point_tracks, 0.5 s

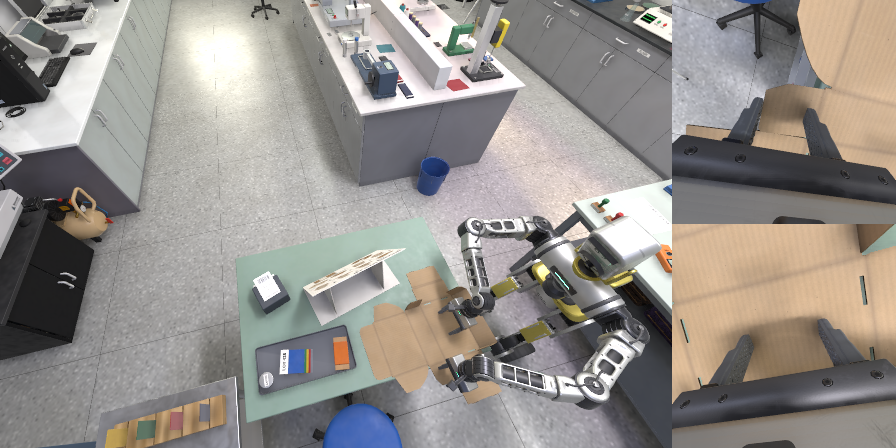R 462 410 1192, -36 61 71, -29 -79 53, 80. L 415 574 1078, -26 54 80, -30 -83 47, 50. Base. Camera 1241, -1 -55 -83
0: (465.4, 309.8, 1.107)
1: (451.8, 333.0, 1.165)
2: (439.9, 309.7, 1.218)
10: (464.7, 371.0, 0.982)
11: (440.4, 365.2, 1.094)
12: (449.4, 385.3, 1.061)
base: (0.000, 0.000, 0.000)

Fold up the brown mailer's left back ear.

0: (464.1, 310.7, 1.117)
1: (451.2, 333.6, 1.176)
2: (439.2, 310.5, 1.230)
10: (467.7, 366.2, 0.951)
11: (441.6, 357.9, 1.065)
12: (450.0, 377.8, 1.038)
base: (0.000, 0.000, -0.001)
